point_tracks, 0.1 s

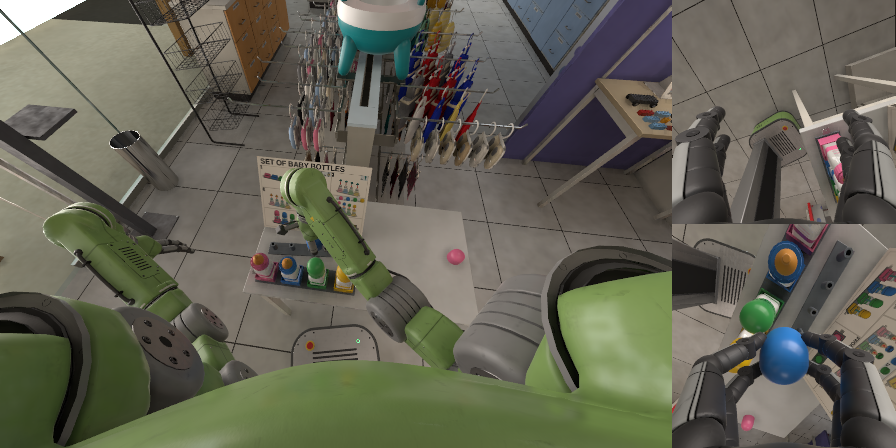R -62 50 679, 1 50 87, -40 -79 46, 37, tips 19 -26 146, 18 27 146, -18 27 146, -18 -27 146. L -496 129 656, 0 50 87, 50 -75 43, 126, tips 18 74 147, 18 -74 147, -18 -74 147, -18 74 147. Base. Camera 849, 0 -50 -87
0: (310.2, 219.4, 0.575)
1: (318.0, 247.5, 0.666)
2: (311.2, 232.0, 0.692)
3: (0.019, -0.026, 0.146)
4: (0.018, 0.027, 0.146)
5: (-0.018, 0.027, 0.146)
6: (-0.018, -0.027, 0.146)
10: (133.9, 251.2, 0.551)
11: (185.2, 247.1, 0.687)
12: (144.1, 289.1, 0.624)
13: (0.018, 0.074, 0.147)
14: (0.018, -0.074, 0.147)
15: (-0.018, -0.074, 0.147)
16: (-0.018, 0.074, 0.147)
base: (0.000, 0.000, 0.000)

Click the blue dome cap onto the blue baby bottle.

0: (288.0, 227.4, 0.568)
1: (297.6, 252.6, 0.663)
2: (292.9, 240.9, 0.682)
3: (0.018, -0.011, 0.141)
4: (0.018, 0.006, 0.139)
5: (-0.018, 0.006, 0.139)
6: (-0.018, -0.005, 0.139)
10: (133.9, 251.3, 0.551)
11: (185.3, 247.1, 0.687)
12: (144.2, 289.1, 0.624)
